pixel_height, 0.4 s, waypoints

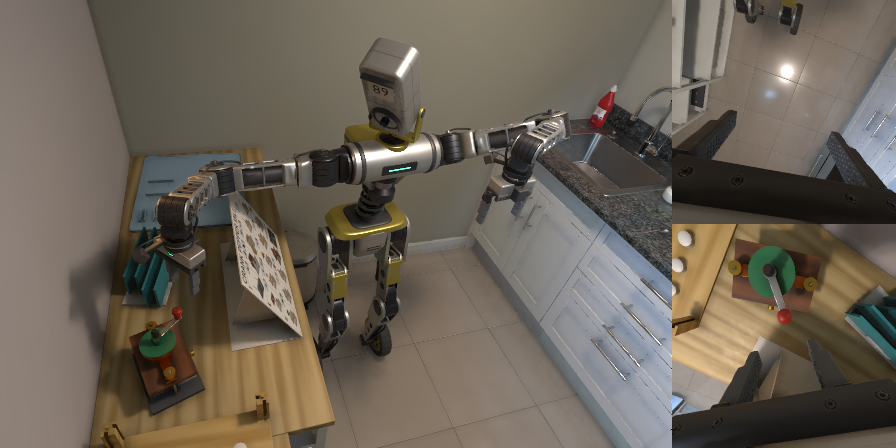R -292 787 661, -4 100 -6, -85 -1 53, 57. L 502 704 889, 0 100 0, 93 0 37, 110. Base. Camera 1047, 5 66 75, 100 -8 0

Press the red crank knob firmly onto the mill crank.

R194266291500500500503 L497214343 B500500500
